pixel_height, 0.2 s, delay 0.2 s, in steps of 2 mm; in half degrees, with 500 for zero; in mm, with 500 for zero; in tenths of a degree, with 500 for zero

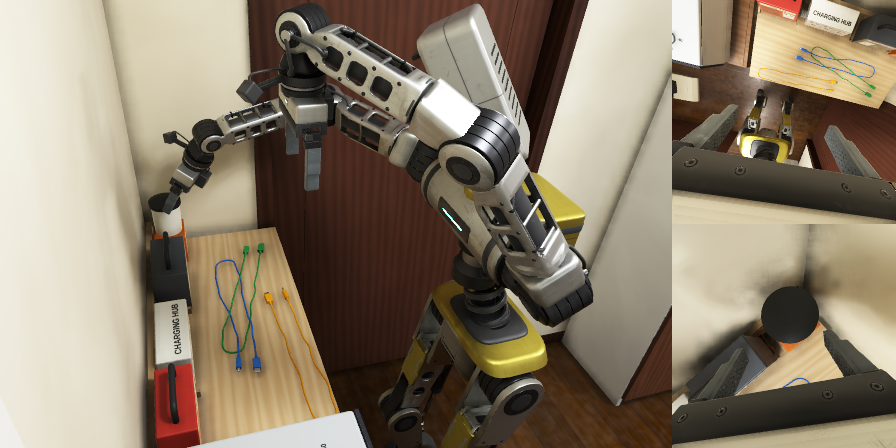R -363 725 1137, -47 88 10, 21 0 98, 96. L -36 408 754, 0 100 0, -30 0 95, 110. Base. Camera 1777, 3 57 82, 100 -5 0

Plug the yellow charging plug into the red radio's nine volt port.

R211223503498536495427 L301162684 B500500500
